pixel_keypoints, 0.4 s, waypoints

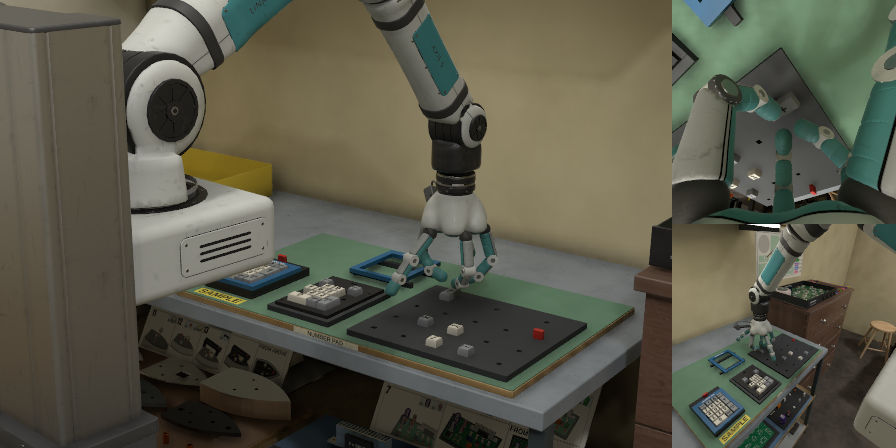R 181 92 1738, 0 96 29, 79 18 -58, 20, tips 0 -18 133, 113 -37 129, 11 15 133, -11 14 133, -112 -36 129. Base. Camera 640, 0 -96 -29

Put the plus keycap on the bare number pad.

R616491503601597503625606502t500500500i500500499m500500500r501500499l500500500 B500500500
